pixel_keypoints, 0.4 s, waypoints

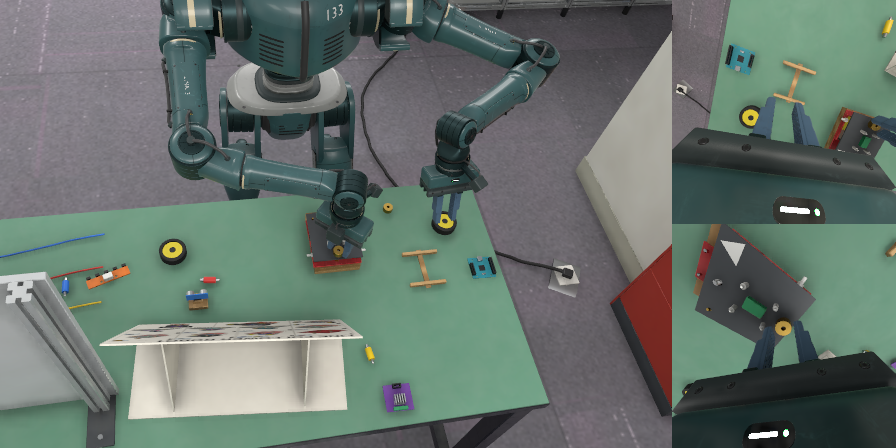R 7 50 1309, -10 55 83, 85 48 -22, 28. L 232 -19 1294, 0 78 63, -96 17 -21, 25. Base. Camera 1194, 9 -55 -83

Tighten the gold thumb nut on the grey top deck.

R509486501492538491513528510 L613415500 B500500500
